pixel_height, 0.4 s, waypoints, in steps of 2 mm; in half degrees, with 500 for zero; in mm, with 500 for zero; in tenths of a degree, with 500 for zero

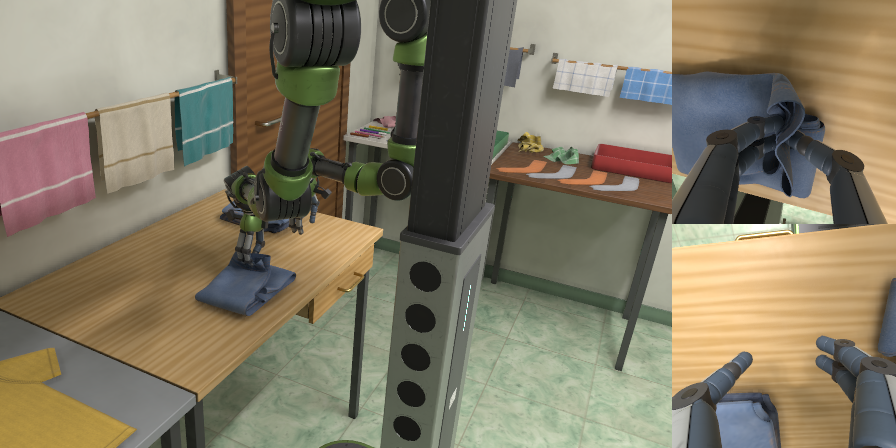R -59 739 1640, 0 100 -1, -46 -1 -89, 69, tips 0 -44 146, 12 43 147, -12 43 147. L -201 780 1471, -8 98 -16, 45 18 87, 0, tips 0 6 141, 12 -9 144, -12 -9 144. Base. Camera 1631, 2 41 91, 100 -5 0

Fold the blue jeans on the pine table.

R304223446500500500501t500500500i500500500m500500500 L251262419500500500500t500483491i500516493m500517492
